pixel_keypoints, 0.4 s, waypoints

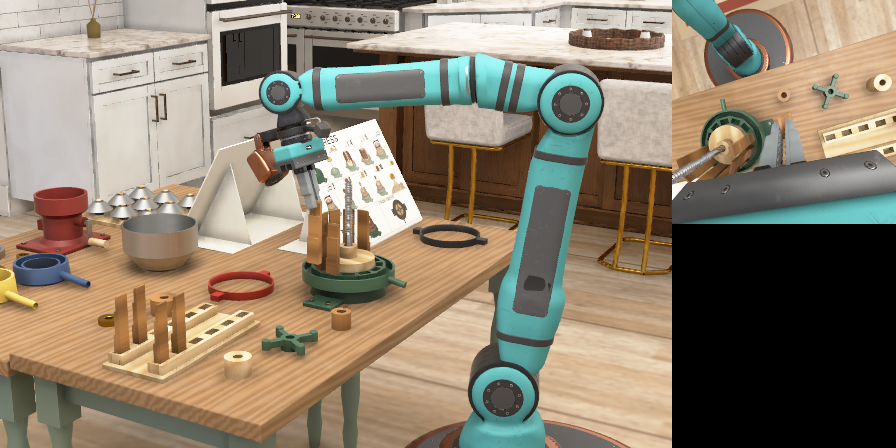R -45 -44 2114, 26 96 9, -56 22 -80, 6. Camera 798, 0 -96 -28

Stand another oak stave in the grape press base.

R487374537506453545505457546
